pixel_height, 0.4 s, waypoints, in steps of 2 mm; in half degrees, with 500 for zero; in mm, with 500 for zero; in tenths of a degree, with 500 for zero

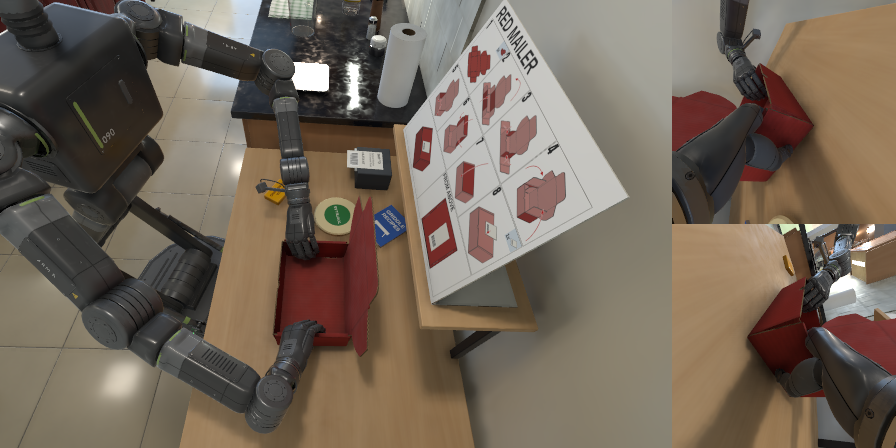R -2 825 222, 47 85 23, -12 -19 97, 4, tips 16 40 121, 20 59 125, 4 59 124, -12 60 121, -28 62 109. L -26 822 469, 32 93 -20, 14 16 98, 3, tips 16 -41 122, 21 -60 125, 4 -59 124, -13 -58 121, -27 -60 109. Base. Camera 1647, 6 82 56, 100 -7 0

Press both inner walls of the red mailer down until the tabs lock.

R308347405481500500496t503524488i500482493m500494498r500496499l500498499 L303250406511500500497t502468482i499513495m501507497r501506498l502502500 B500500500
